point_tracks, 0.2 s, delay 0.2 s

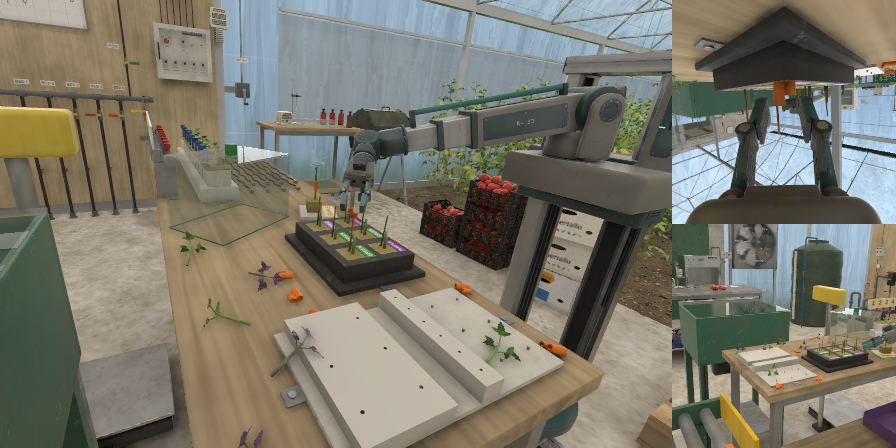R 40 -46 805, -21 74 -65, 98 11 -18, 33. Camera 1174, 7 -93 -35
0: (360.3, 170.5, 0.882)
1: (341.0, 202.0, 0.810)
2: (363.5, 204.3, 0.800)

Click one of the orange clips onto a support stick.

0: (359.4, 152.1, 0.795)
1: (341.2, 202.1, 0.808)
2: (363.4, 205.1, 0.795)
